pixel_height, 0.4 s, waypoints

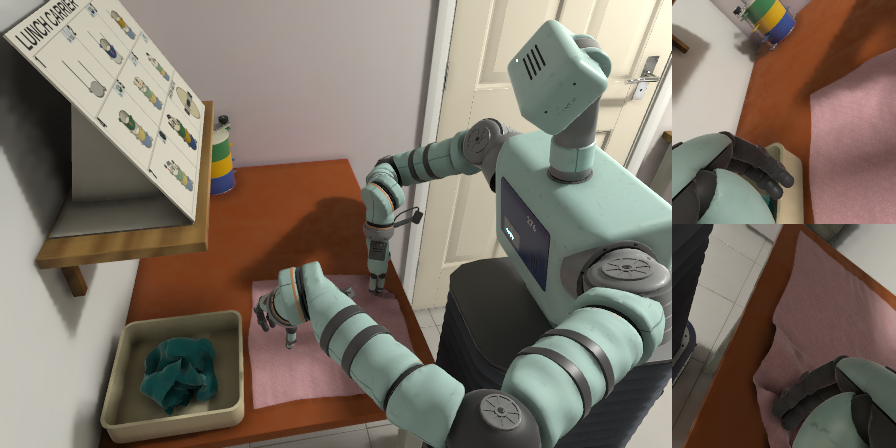R 106 732 786, 8 94 33, -23 34 -91, 30, tips 12 18 105, 17 62 105, 3 60 105. L -92 637 546, 0 100 -1, 65 0 -76, 44, tips 13 -11 104, 18 -67 105, 4 -68 105. Base. Camera 753, 1 59 80, 100 -1 0

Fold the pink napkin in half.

R380264061485480503499t500500500i500499500m500500500 L278332116500500500501t500501500i500500500m500500500 B500500500
